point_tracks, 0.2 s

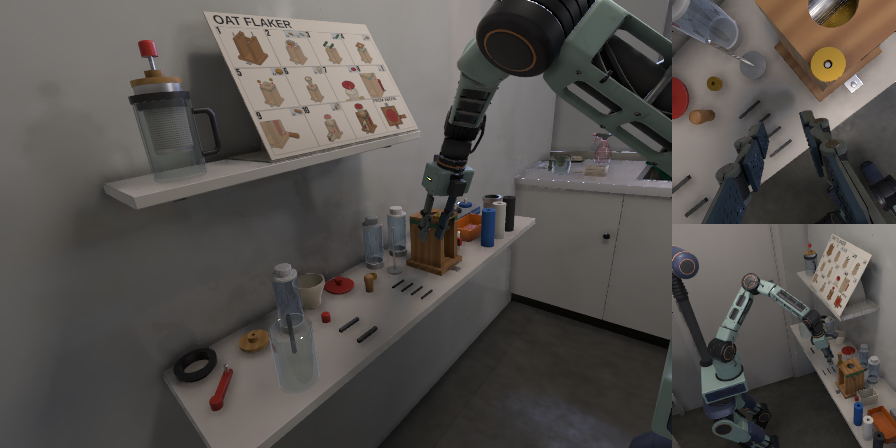R 246 20 866, -8 84 54, 95 -9 30, 38. Base. Camera 480, -11 -94 -33
0: (442.8, 189.2, 0.802)
1: (421.1, 232.1, 0.857)
2: (440.6, 229.8, 0.874)
base: (0.000, 0.000, 0.000)

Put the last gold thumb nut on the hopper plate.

0: (424.1, 202.4, 0.803)
1: (402.9, 242.5, 0.866)
2: (422.3, 239.2, 0.884)
